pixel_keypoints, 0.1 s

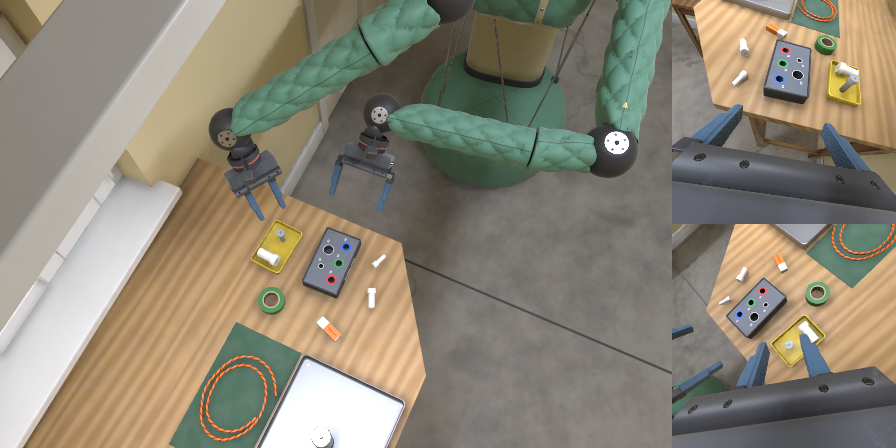R -146 -34 1489, 34 77 54, -85 50 -17, 44. L 49 -62 1582, -27 91 32, -92 -34 21, 110. Camera 1496, -6 -40 -91

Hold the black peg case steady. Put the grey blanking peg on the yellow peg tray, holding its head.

done
